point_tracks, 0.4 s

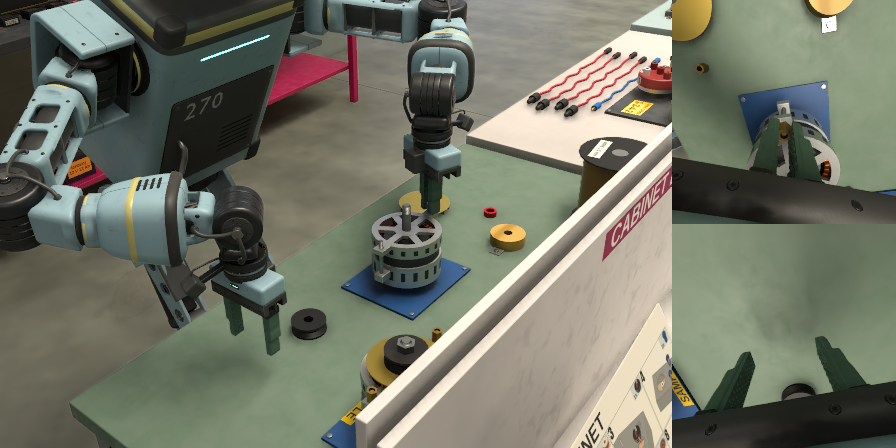R -124 170 1136, 5 86 51, -76 -30 57, 68. L 169 -35 1335, 5 86 51, 46 43 -78, 12. Base. Camera 784, -5 -86 -51
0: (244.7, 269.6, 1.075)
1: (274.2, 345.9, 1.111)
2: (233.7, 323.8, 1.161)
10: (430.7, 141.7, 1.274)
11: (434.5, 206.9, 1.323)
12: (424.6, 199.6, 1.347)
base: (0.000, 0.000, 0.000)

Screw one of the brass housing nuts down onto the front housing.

0: (244.2, 269.2, 1.075)
1: (273.8, 345.5, 1.111)
2: (233.3, 323.5, 1.162)
10: (429.6, 141.2, 1.274)
11: (427.3, 205.3, 1.327)
12: (430.5, 200.0, 1.343)
